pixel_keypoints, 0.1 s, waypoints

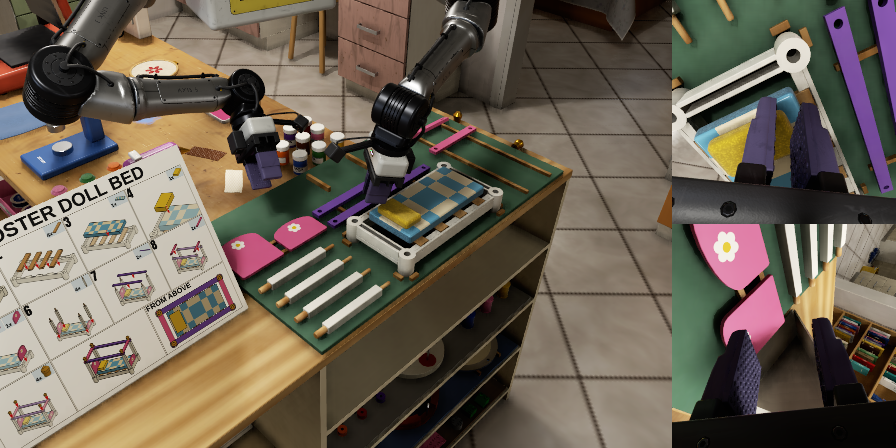R -131 -86 1211, 29 94 -18, 47 -30 -83, 40. L 71 -57 1177, -19 75 64, -15 -66 73, 15. Base. Camera 817, 1 -78 -63

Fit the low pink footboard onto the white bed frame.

R431375540441466531453448533 L518379506497453499502464511 B500500500
